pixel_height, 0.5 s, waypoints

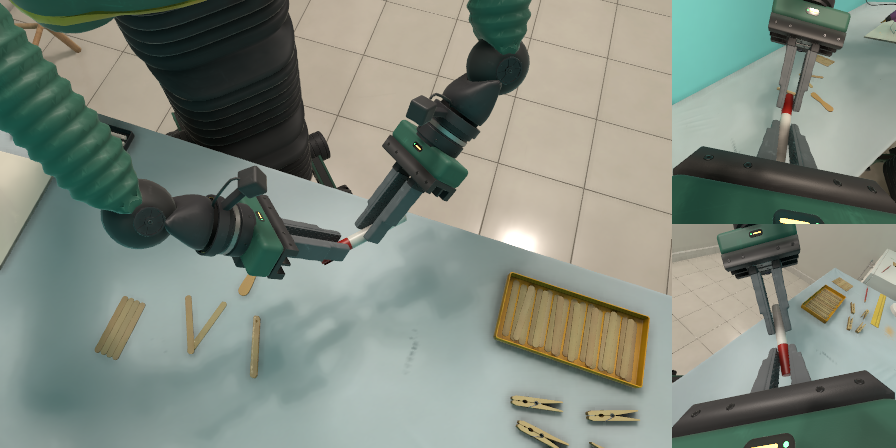R -6 619 224, 76 64 10, 43 -37 -82, 17. L 44 619 250, -56 60 -56, -43 37 82, 16. Camera 747, -1 92 38, 100 1 0

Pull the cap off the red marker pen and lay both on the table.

R329246128502500501483 L370227128499499500484
